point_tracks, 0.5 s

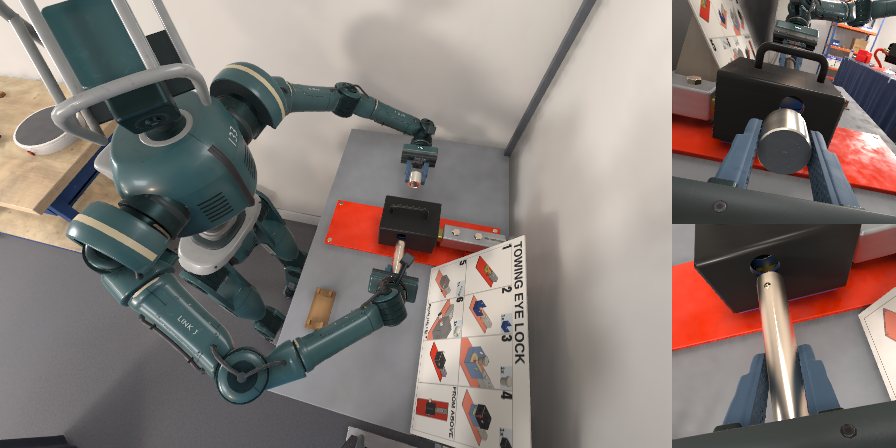R 159 125 850, 24 -22 95, 96 19 -20, 27. L 247 -140 1000, -25 86 -44, -96 -18 20, 39. Base. Camera 893, -7 -52 -85
0: (391.4, 288.3, 0.737)
1: (386.0, 268.0, 0.855)
2: (403.5, 271.9, 0.846)
10: (419.2, 148.9, 1.052)
11: (404.6, 176.8, 1.005)
12: (423.8, 179.6, 0.994)
base: (0.000, 0.000, 0.000)

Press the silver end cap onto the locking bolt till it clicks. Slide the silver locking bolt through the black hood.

0: (391.1, 288.4, 0.735)
1: (390.8, 269.0, 0.850)
2: (398.3, 270.6, 0.846)
10: (414.8, 156.7, 1.050)
11: (406.4, 184.7, 0.994)
12: (412.9, 185.7, 0.990)
